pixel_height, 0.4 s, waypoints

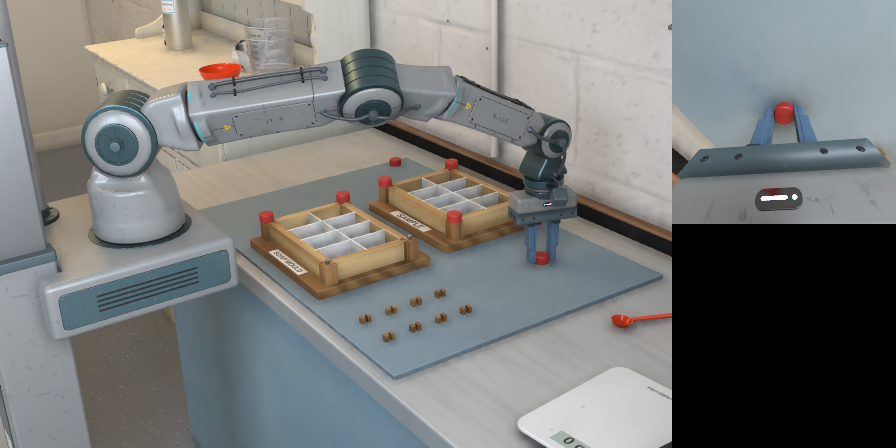R 332 719 1495, 1 100 0, -98 1 -19, 26. Base. Camera 742, -2 39 92, 100 5 0

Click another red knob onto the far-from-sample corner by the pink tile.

R536236058500504500490 B500500500
